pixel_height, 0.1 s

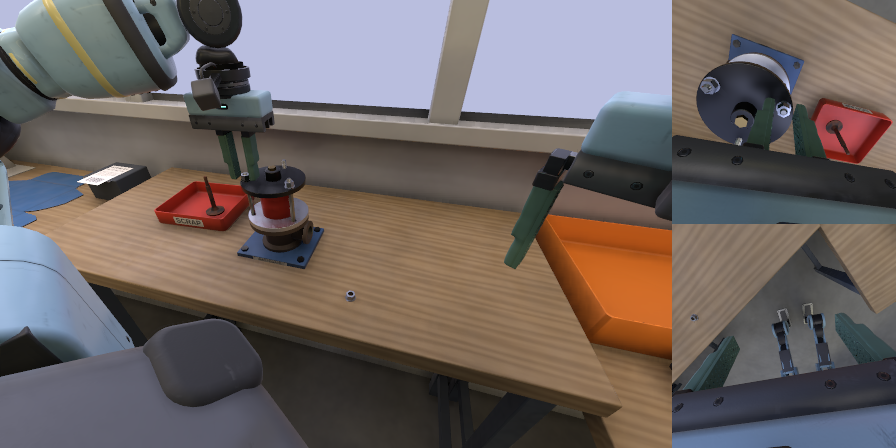R 196 150 128, 0 100 0, 70 0 -71, 110. L -153 191 418, 0 100 0, -99 0 16, 22. Camera 357, 0 58 81, 100 0 0

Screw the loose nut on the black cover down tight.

R611290207 L243170166500441500500
